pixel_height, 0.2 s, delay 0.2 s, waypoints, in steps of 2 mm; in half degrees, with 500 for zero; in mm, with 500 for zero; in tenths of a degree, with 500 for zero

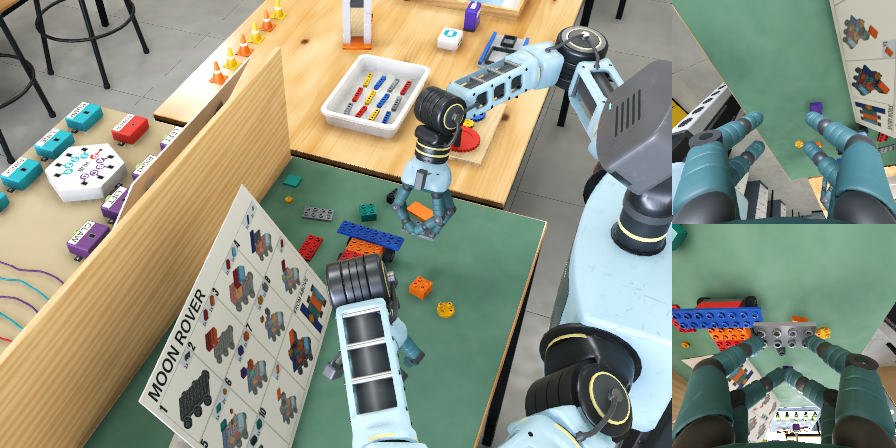R 122 946 939, -15 94 -31, 90 0 -43, 42, tips 19 -28 131, 19 30 132, -19 6 125, -19 -5 125. L 43 876 605, 16 97 20, -74 -1 67, 43, tips 19 30 131, 19 -29 131, -19 -30 131, -19 30 131. Base. Camera 1973, -2 71 71, 100 3 0

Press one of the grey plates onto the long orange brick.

R411226512500499499485t500527490i500459482m500486492r500514491 L375359547500500499499t500500500i500500500m500501500r500500500 B572528503
